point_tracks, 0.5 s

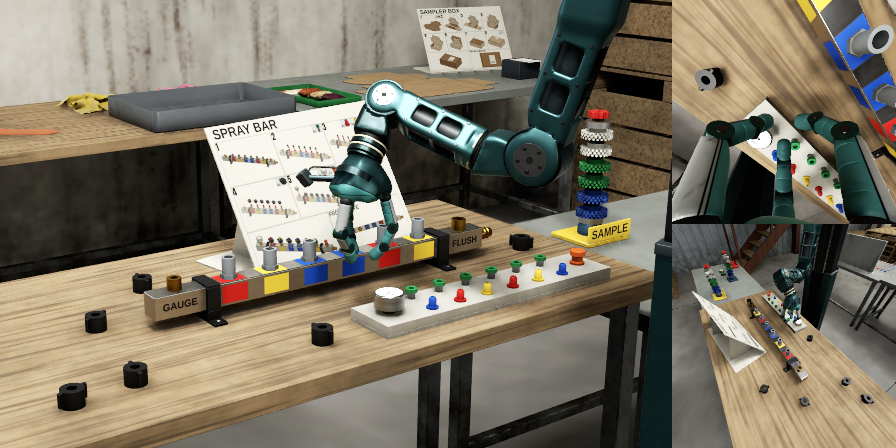R 39 44 1750, -1 96 29, 59 -23 77, 30, tips 0 -23 153, 20 12 152, -20 11 152. Base. Camera 647, 0 -96 -28
0: (359.9, 178.6, 1.715)
1: (350.0, 253.4, 1.731)
2: (367.3, 245.9, 1.770)
3: (0.000, -0.023, 0.153)
4: (0.020, 0.012, 0.152)
5: (-0.020, 0.011, 0.152)
base: (0.000, 0.000, 0.000)

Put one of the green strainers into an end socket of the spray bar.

0: (384.3, 187.0, 1.727)
1: (371.7, 260.6, 1.746)
2: (393.6, 254.2, 1.778)
5: (-0.020, 0.012, 0.152)
